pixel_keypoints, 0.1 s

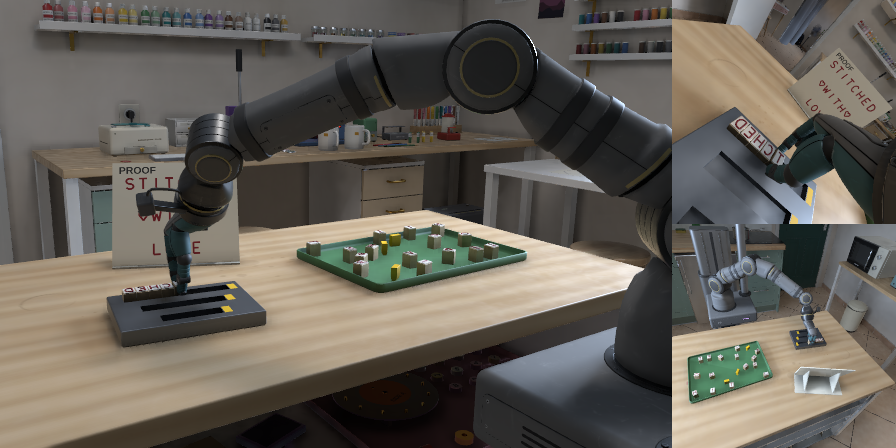R -208 78 870, -7 98 19, -45 -20 87, 11, tips 13 23 104, 13 54 106, 6 38 52. Base. Camera 307, 1 -97 -22

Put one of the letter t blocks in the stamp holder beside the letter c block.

R348427496349567493343557499t500495500i500505500m500500501 B500500500
